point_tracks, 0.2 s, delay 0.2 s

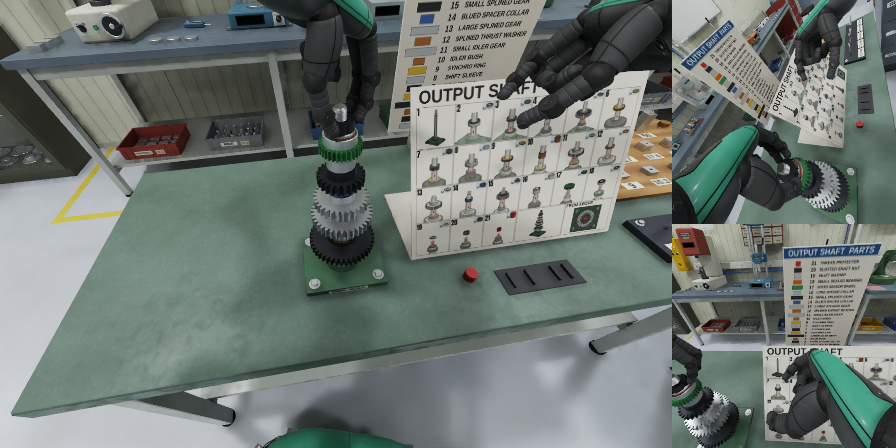R 203 -135 283, -59 48 65, 10 -75 65, 32, tips 16 15 125, 15 79 126, 6 44 74, -10 40 66, -21 39 60. L 5 -119 285, 3 67 74, -65 58 -50, 31, tips 22 -25 123, 24 -70 125, 5 -71 125, -10 -40 63, -21 -39 57. Base. Camera 429, -3 -66 -75
0: (677.8, -18.5, 0.205)
1: (528.5, 111.3, 0.266)
2: (511.3, 90.5, 0.300)
3: (0.016, 0.015, 0.125)
4: (0.015, 0.079, 0.126)
5: (0.006, 0.044, 0.074)
6: (-0.010, 0.040, 0.066)
7: (-0.021, 0.039, 0.060)
10: (337.3, -37.4, 0.196)
11: (324.3, 125.1, 0.273)
12: (353.5, 108.2, 0.298)
13: (0.022, -0.025, 0.123)
14: (0.024, -0.070, 0.125)
15: (0.005, -0.071, 0.125)
16: (-0.010, -0.040, 0.063)
17: (-0.021, -0.039, 0.057)
base: (0.000, 0.000, 0.000)

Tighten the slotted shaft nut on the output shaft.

0: (678.0, -18.6, 0.205)
1: (528.4, 111.4, 0.266)
2: (511.2, 90.6, 0.300)
7: (-0.022, 0.040, 0.059)
10: (337.0, -39.2, 0.195)
11: (341.3, 122.6, 0.273)
12: (338.9, 108.8, 0.295)
13: (0.015, -0.028, 0.124)
14: (0.024, -0.065, 0.125)
15: (0.006, -0.070, 0.125)
16: (-0.010, -0.040, 0.066)
17: (-0.021, -0.039, 0.060)
